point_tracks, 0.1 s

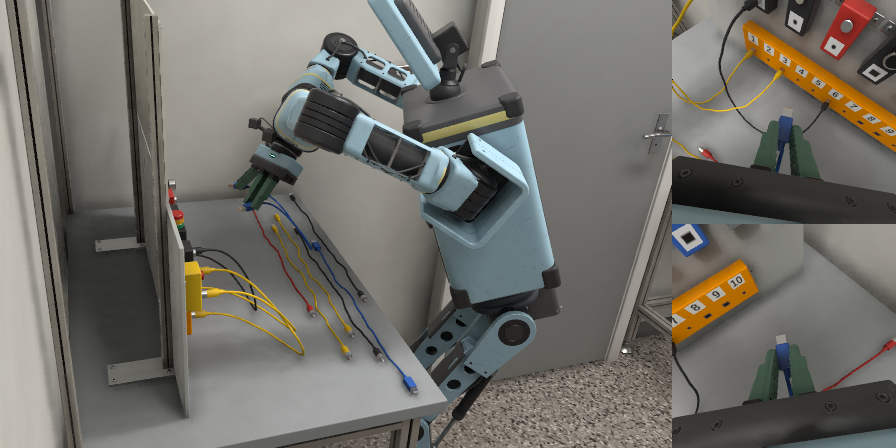R -237 -104 1709, -71 60 36, 7 -44 89, 15. L -181 -48 1483, -52 85 -10, -70 -36 62, 15. Base. Camera 848, 7 -89 -44
0: (273.3, 151.2, 1.667)
1: (239.4, 184.5, 1.694)
2: (242.1, 179.2, 1.725)
10: (280.9, 154.7, 1.494)
11: (247.1, 198.3, 1.493)
12: (257.1, 203.6, 1.472)
base: (0.000, 0.000, 0.000)

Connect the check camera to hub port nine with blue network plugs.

0: (267.0, 154.1, 1.655)
1: (233.6, 188.9, 1.675)
2: (233.8, 185.6, 1.693)
10: (270.9, 146.4, 1.498)
11: (235.8, 188.0, 1.504)
12: (239.8, 191.4, 1.489)
